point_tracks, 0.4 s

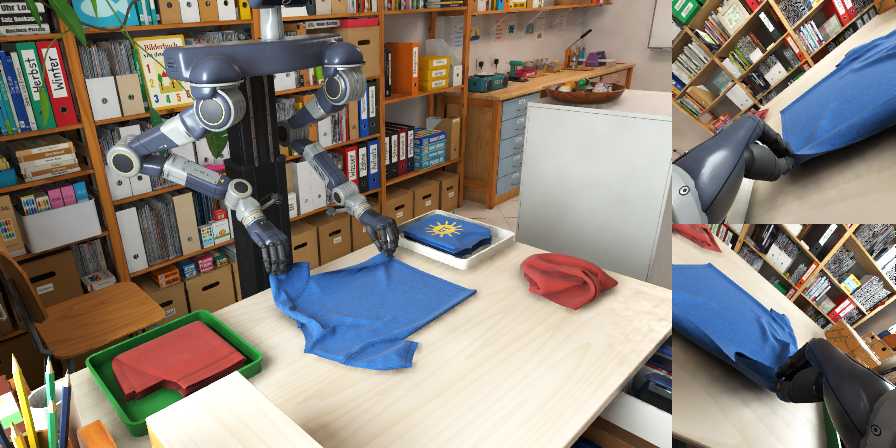R -143 118 1367, 20 96 20, 63 3 -78, 0, tips 15 39 125, 22 52 126, 4 49 127, -13 47 121, -28 49 109. L 152 85 1548, 32 95 4, -58 16 80, 0, tips 16 -39 125, 22 -53 126, 5 -51 126, -12 -47 122, -28 -49 109. Base. Camera 717, -5 -92 -38
0: (271.1, 224.0, 1.343)
1: (279.2, 266.9, 1.375)
2: (283.4, 267.6, 1.359)
3: (0.015, 0.039, 0.125)
4: (0.022, 0.052, 0.126)
5: (0.004, 0.049, 0.127)
6: (-0.013, 0.047, 0.121)
7: (-0.028, 0.049, 0.109)
10: (372.8, 213.5, 1.543)
11: (383.3, 251.7, 1.556)
12: (387.7, 250.9, 1.540)
13: (0.016, -0.039, 0.125)
14: (0.022, -0.053, 0.126)
15: (0.005, -0.051, 0.126)
16: (-0.012, -0.047, 0.122)
17: (-0.028, -0.049, 0.109)
base: (0.000, 0.000, 0.000)

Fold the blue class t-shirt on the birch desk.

0: (270.0, 224.5, 1.346)
1: (278.1, 267.4, 1.378)
2: (282.2, 268.1, 1.363)
3: (0.019, 0.076, 0.107)
4: (0.019, 0.032, 0.117)
5: (0.005, 0.037, 0.120)
6: (-0.012, 0.046, 0.121)
10: (372.6, 213.6, 1.543)
11: (383.2, 251.8, 1.556)
12: (387.5, 251.0, 1.540)
13: (0.020, -0.074, 0.107)
14: (0.019, -0.031, 0.117)
15: (0.005, -0.041, 0.120)
17: (-0.028, -0.050, 0.109)
